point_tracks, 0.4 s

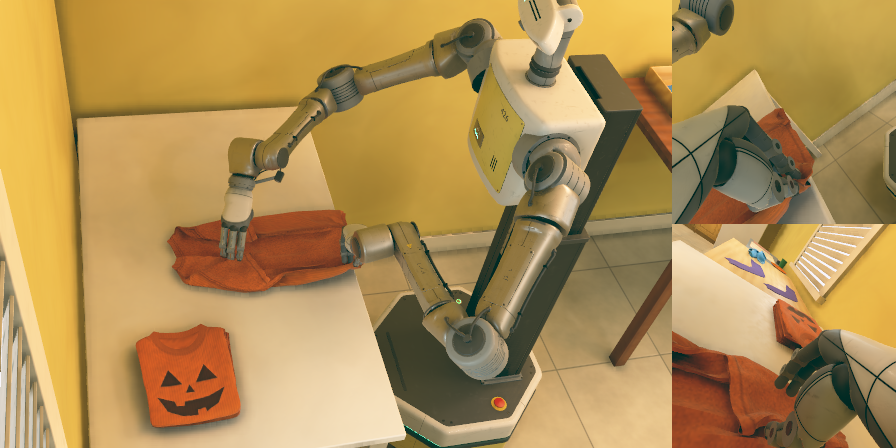R -238 60 2012, -14 82 56, -10 55 -83, 37, tips 14 24 134, 25 78 135, 6 77 135, -11 78 131. L 48 87 2032, -14 63 77, 18 78 -61, 0, tips 17 -43 134, 26 -54 136, 5 -52 135, -11 -51 131. Base. Camera 2365, 12 -68 -72
0: (241.3, 207.0, 1.945)
1: (239.7, 241.0, 2.036)
2: (235.1, 254.5, 1.989)
3: (0.014, 0.024, 0.134)
4: (0.025, 0.078, 0.135)
5: (0.006, 0.077, 0.135)
6: (-0.011, 0.078, 0.131)
10: (362.4, 228.0, 1.940)
11: (355.3, 261.6, 2.026)
12: (353.7, 255.1, 2.038)
13: (0.017, -0.043, 0.134)
14: (0.026, -0.054, 0.136)
15: (0.005, -0.052, 0.135)
16: (-0.011, -0.051, 0.131)
base: (0.000, 0.000, 0.000)

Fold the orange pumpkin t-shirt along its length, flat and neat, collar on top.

0: (240.3, 202.0, 1.971)
1: (237.7, 243.2, 2.039)
2: (235.5, 250.8, 1.999)
3: (0.015, 0.034, 0.133)
4: (0.025, 0.071, 0.134)
5: (0.006, 0.073, 0.135)
6: (-0.011, 0.072, 0.131)
10: (362.4, 227.9, 1.940)
11: (355.3, 261.7, 2.026)
12: (353.7, 255.0, 2.038)
13: (0.022, -0.080, 0.114)
14: (0.019, -0.031, 0.124)
15: (0.005, -0.041, 0.129)
